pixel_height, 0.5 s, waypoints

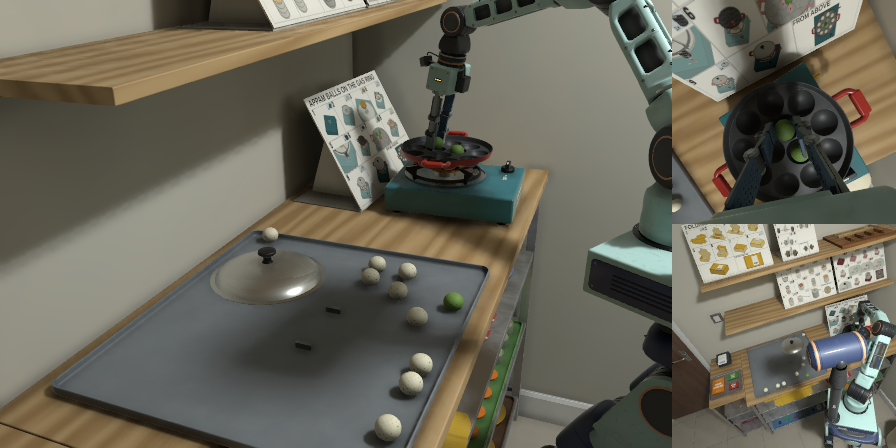R 235 434 1558, -14 98 10, 62 0 79, 32. Base. Camera 595, -1 39 92, 100 2 0

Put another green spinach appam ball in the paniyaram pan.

R435138155500500500505 B500500500
